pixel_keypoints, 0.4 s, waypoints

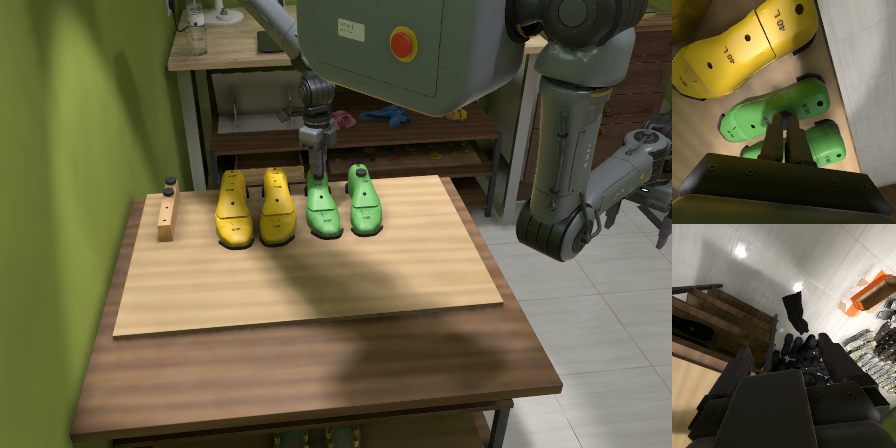R 607 14 1293, 1 83 55, 73 37 -57, 94. L -45 -140 1609, 1 83 55, 48 -49 73, 10. Base. Camera 892, -1 -83 -55

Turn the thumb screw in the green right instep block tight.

R812432500 L480353501 B500500500
